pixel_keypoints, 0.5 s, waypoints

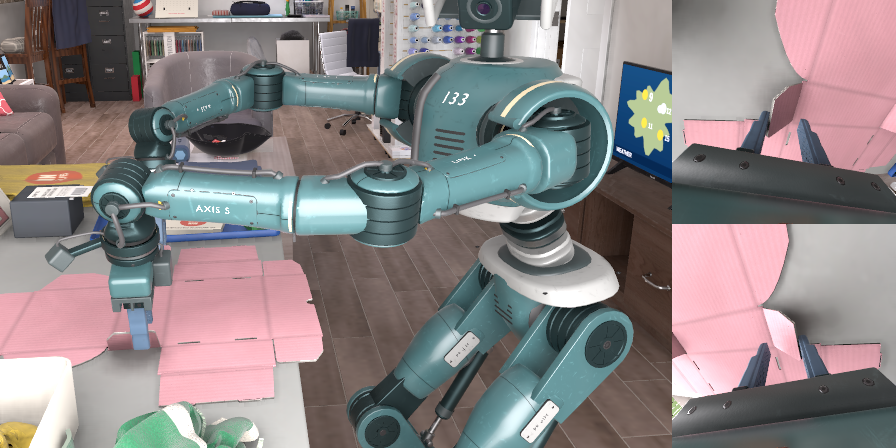R -297 45 1258, 4 100 7, -14 -7 99, 41. L -254 136 982, -4 84 55, -13 -55 83, 40. Base. Camera 485, 0 -95 -32

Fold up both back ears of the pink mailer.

R316442453318554445321552444 L301512557313591557310633567 B500500500
